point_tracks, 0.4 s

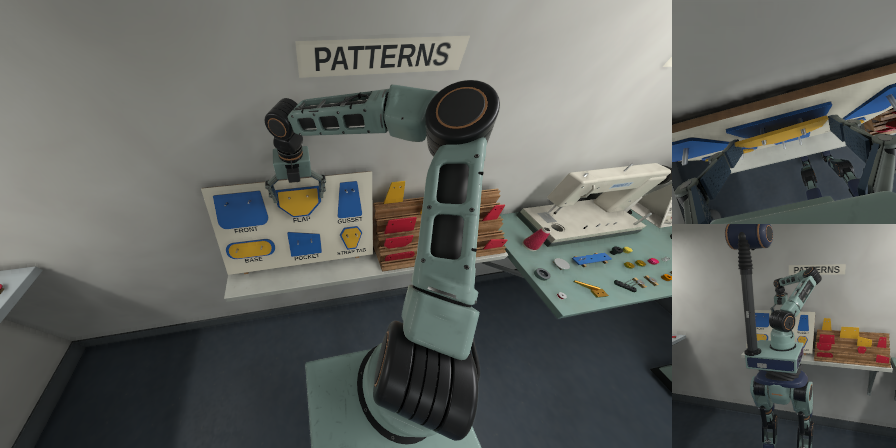R -123 -87 740, -3 52 85, 99 -12 11, 135. Base. Head -10 48. Camera 772, 0 -67 -74
0: (293.0, 170.3, 0.638)
1: (273.9, 199.3, 0.731)
2: (321.1, 194.1, 0.748)
base: (0.000, 0.000, 0.000)
head: (-0.176, 0.837)

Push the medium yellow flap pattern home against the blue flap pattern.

0: (292.5, 169.6, 0.613)
1: (272.8, 199.6, 0.707)
2: (321.6, 194.3, 0.724)
